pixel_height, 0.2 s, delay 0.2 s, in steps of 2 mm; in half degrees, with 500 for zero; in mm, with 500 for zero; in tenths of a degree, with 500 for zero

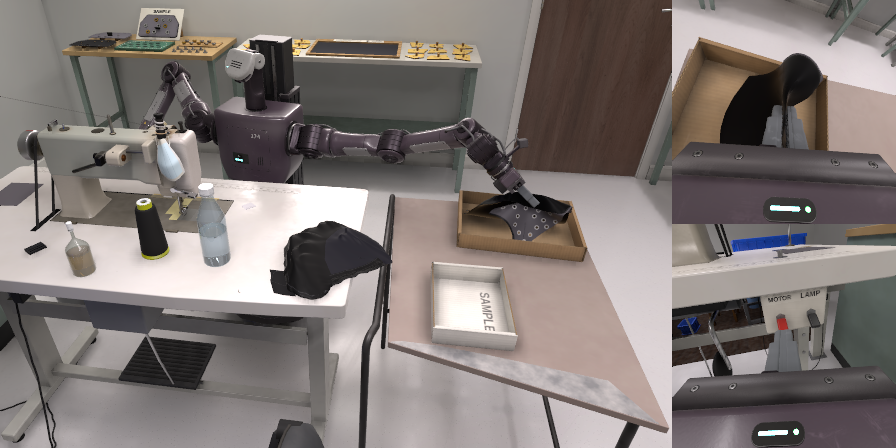R -867 840 1621, -31 14 -94, -95 0 31, 0. L 548 714 1229, 72 64 -27, -16 -22 -96, 5. Base. Camera 1528, 0 54 84, 100 0 0

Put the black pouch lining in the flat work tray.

R093177344500500500501 L538192432478498501495 B500500500
